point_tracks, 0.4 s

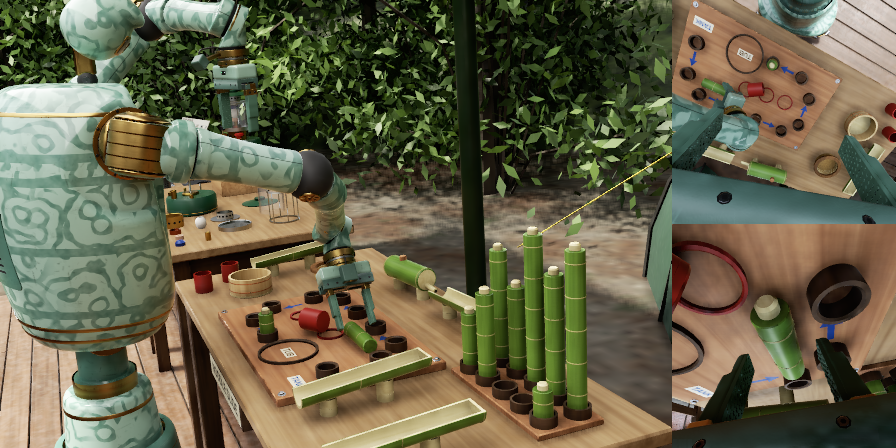R 41 202 1718, 24 92 -31, 94 -15 29, 60. L -199 -206 1707, 8 97 23, -54 -15 83, 110. Base. Camera 660, -8 -97 -23
0: (340.9, 266.3, 1.755)
1: (336.7, 323.9, 1.707)
2: (372.8, 316.9, 1.730)
10: (232.6, 64.1, 1.679)
11: (225.2, 121.4, 1.760)
12: (253.4, 124.8, 1.653)
base: (0.000, 0.000, 0.000)

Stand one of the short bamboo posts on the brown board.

0: (343.5, 280.1, 1.750)
1: (348.8, 336.4, 1.707)
2: (366.8, 332.8, 1.719)
10: (232.5, 64.1, 1.679)
11: (225.1, 121.4, 1.761)
12: (253.3, 124.8, 1.653)
